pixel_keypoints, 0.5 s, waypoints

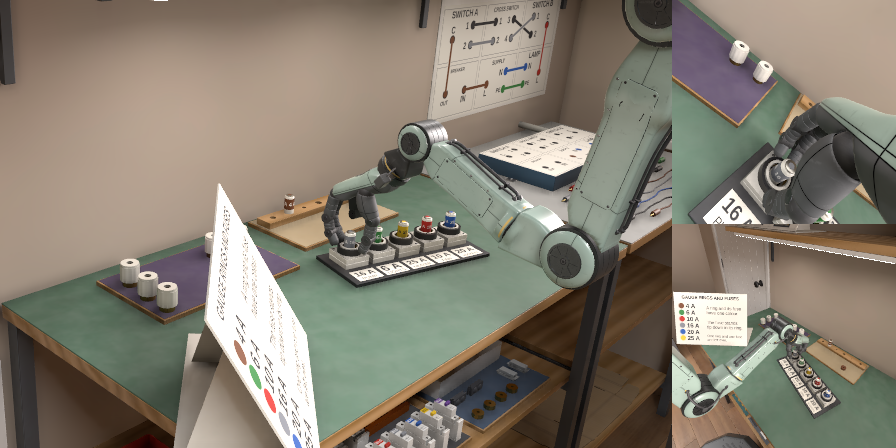R 27 31 1673, -8 92 38, -78 -30 55, 43, tips 20 23 148, 31 85 150, 7 85 150, -14 51 67. Base. Camera 723, 8 -92 -38

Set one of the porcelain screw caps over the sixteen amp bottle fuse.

R518437500528532499498515502t500497500i500506500m501506500r500498510 B500500500
